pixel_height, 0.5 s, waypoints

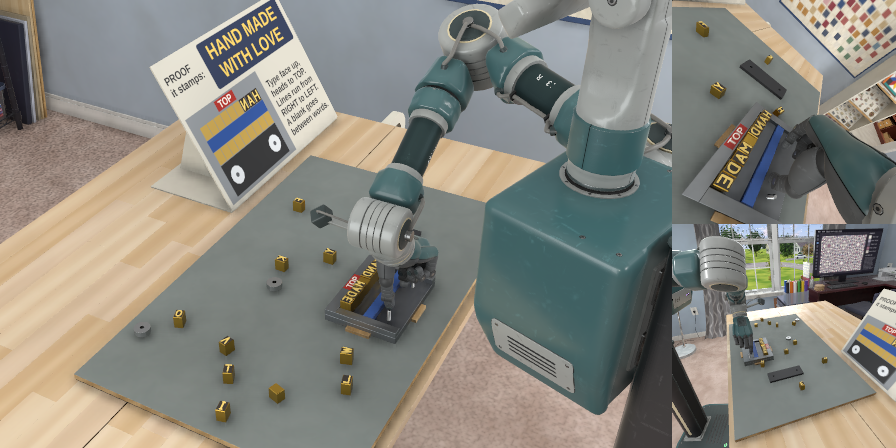R 93 840 1004, 0 100 1, 47 -1 89, 25, tips 15 19 124, 16 74 126, 6 43 74, -10 40 66, -22 39 59. Camera 885, 0 58 82, 100 0 0

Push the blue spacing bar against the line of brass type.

R387288040500500500501t500501500i500500500m500500500r500500500l500500500
